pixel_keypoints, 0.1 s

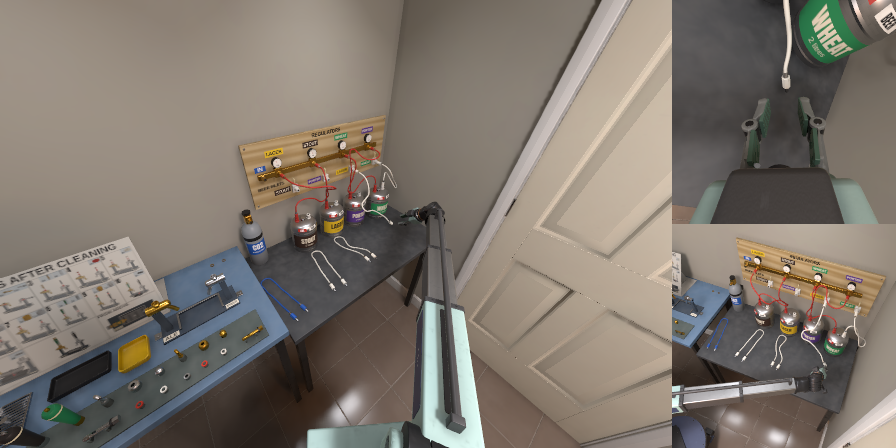R 376 -23 1273, -41 17 90, 30 -90 31, 36. Head -4 38. Camera 865, 0 -79 -62

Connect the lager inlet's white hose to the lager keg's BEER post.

R580486502564499502566486502 E499500
